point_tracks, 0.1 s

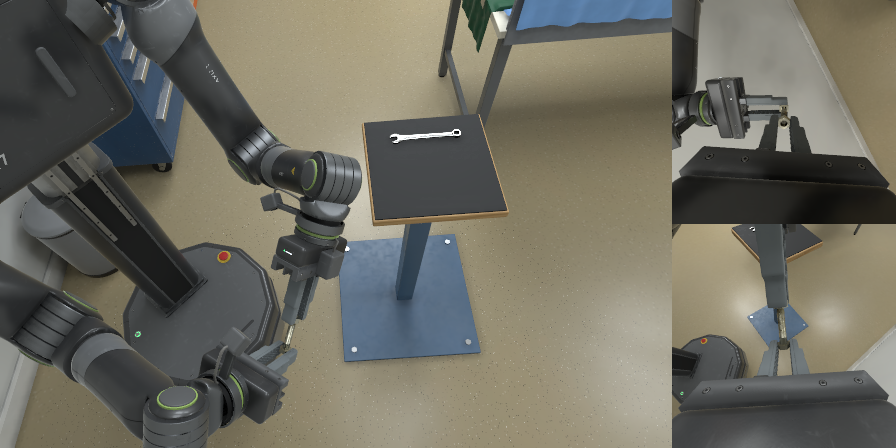R -81 197 666, 46 -12 88, 85 35 -39, 16. L -61 131 652, -26 93 27, 54 -9 84, 16. Camera 824, -5 -51 -86
0: (229.0, 388.4, 0.560)
1: (272.5, 347.0, 0.673)
2: (291.4, 357.9, 0.659)
10: (314.6, 237.2, 0.620)
11: (301.6, 308.2, 0.667)
12: (286.6, 314.4, 0.637)

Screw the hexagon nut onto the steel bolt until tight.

0: (228.9, 388.5, 0.560)
1: (276.3, 349.1, 0.670)
2: (287.1, 355.3, 0.662)
10: (314.8, 237.0, 0.620)
11: (304.8, 306.9, 0.673)
12: (283.6, 315.7, 0.631)
